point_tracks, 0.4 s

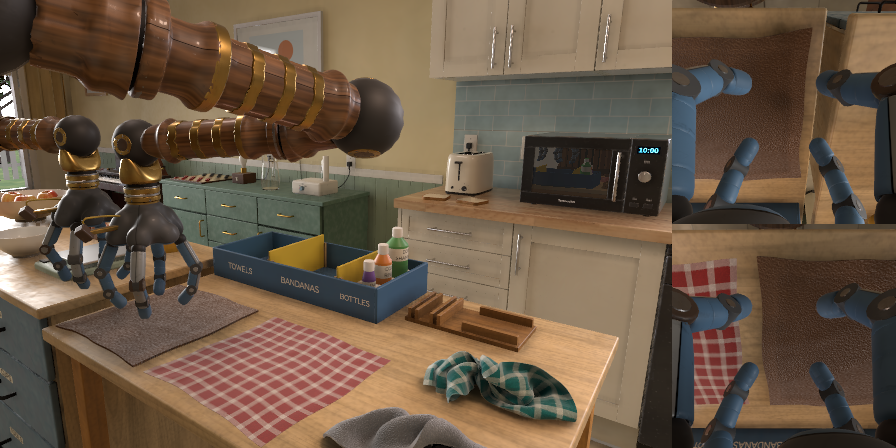R -341 136 903, 0 97 22, -13 -22 97, 90, tips 0 -55 179, 55 0 179, 0 55 179, -55 0 179. L -511 101 1025, 0 97 22, -99 3 -13, 90, tips 0 54 178, 54 0 178, 0 -55 179, -55 0 179. Base. Camera 437, 0 -97 -23
0: (145.3, 233.4, 0.876)
1: (143.8, 307.6, 0.850)
2: (157.8, 285.9, 0.956)
3: (0.000, -0.055, 0.179)
4: (0.055, 0.000, 0.179)
5: (0.000, 0.055, 0.179)
6: (-0.055, 0.000, 0.179)
10: (86.1, 215.3, 0.998)
11: (65.0, 272.1, 1.018)
12: (119.9, 269.9, 1.032)
13: (0.000, 0.054, 0.178)
14: (0.054, 0.000, 0.178)
15: (0.000, -0.055, 0.179)
16: (-0.055, 0.000, 0.179)
base: (0.000, 0.000, 0.000)

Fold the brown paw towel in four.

0: (135.4, 250.3, 0.878)
1: (133.6, 324.9, 0.852)
2: (148.6, 301.2, 0.958)
3: (0.000, -0.054, 0.179)
6: (-0.055, 0.000, 0.178)
10: (81.9, 233.7, 0.989)
11: (60.6, 290.7, 1.009)
12: (116.2, 288.2, 1.023)
13: (0.000, 0.055, 0.178)
14: (0.055, 0.000, 0.178)
15: (0.000, -0.055, 0.178)
16: (-0.055, 0.000, 0.178)
